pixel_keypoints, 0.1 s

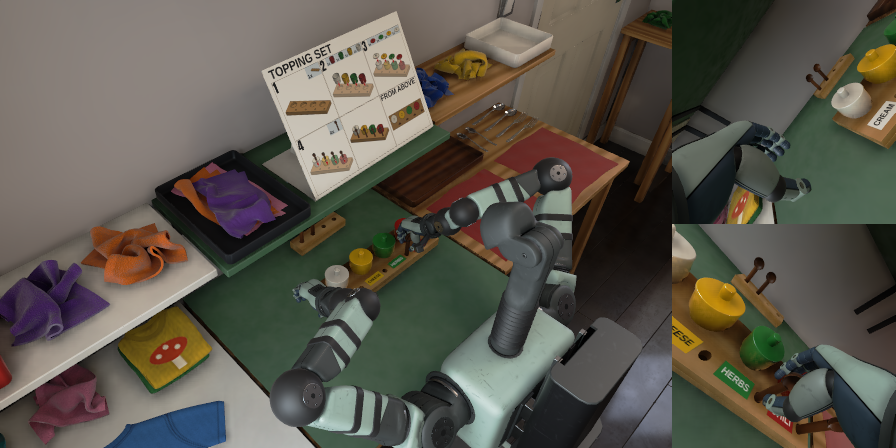R 197 55 1536, -7 67 74, -58 -63 51, 22, tips 13 22 104, 17 56 105, 3 57 105, -11 57 102. L -52 190 1303, -14 56 81, 59 71 -39, 45, tips 13 -11 105, 18 -68 105, 3 -68 105, -10 -69 102. Base. Camera 1165, -1 -73 -69

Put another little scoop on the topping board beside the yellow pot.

R577484500575536499564520501t500500500i500500500m499500500r500500500 L483582500484632501470605499t500501500i500500500m500499500r500500500 B500500500
